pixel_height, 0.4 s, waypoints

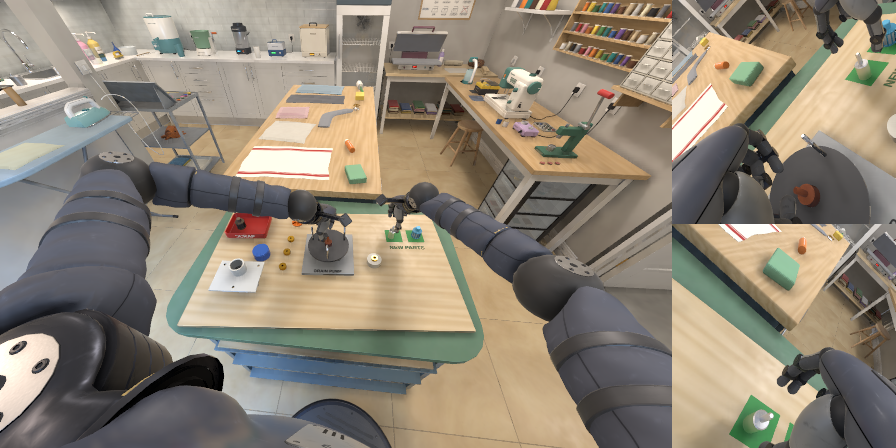R 205 555 552, 0 100 0, -2 0 100, 59, tips 15 9 125, 24 84 126, 6 84 125, -10 40 66, -21 39 59. L -27 529 475, 0 100 0, -36 0 -93, 14, tips 17 -26 106, 17 -67 108, 6 -44 74, -10 -40 66, -22 -39 59. Base. Head 22 46. Camera 650, 0 72 70, 100 0 0

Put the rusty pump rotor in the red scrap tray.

R394220095500500500501t500500500i500500500m500500500r500500499l500500500 L327239087500500500501t500500500i500500500m500500500r500500499l500500499
